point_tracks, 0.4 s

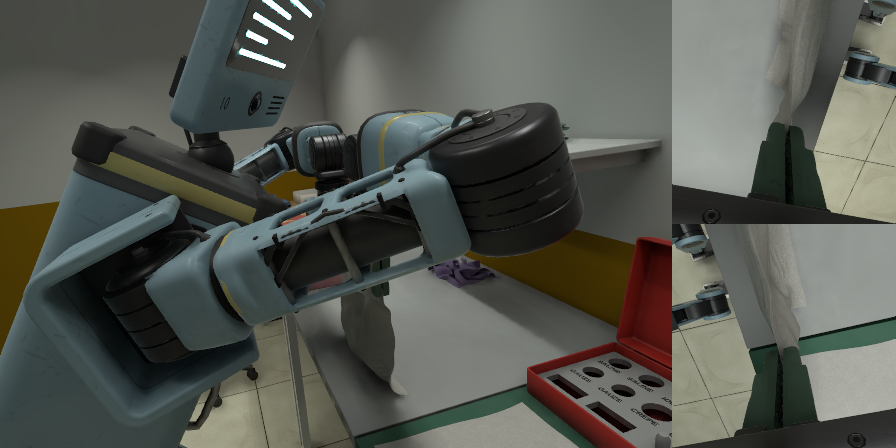R 71 101 677, 8 97 25, 96 -15 25, 2. L 6 60 884, 10 96 25, -95 16 -25, 2. Base. Camera 466, -10 -97 -24
0: (374.6, 213.4, 0.648)
1: (372.7, 287.6, 0.675)
2: (385.6, 285.1, 0.680)
10: (332.4, 195.3, 0.855)
11: (333.0, 252.7, 0.882)
12: (343.0, 250.8, 0.887)
base: (0.000, 0.000, 0.000)

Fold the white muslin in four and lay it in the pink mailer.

0: (360.4, 194.4, 0.638)
1: (359.3, 270.5, 0.665)
2: (371.3, 268.3, 0.670)
10: (320.6, 180.7, 0.845)
11: (321.8, 239.1, 0.872)
12: (331.1, 237.5, 0.877)
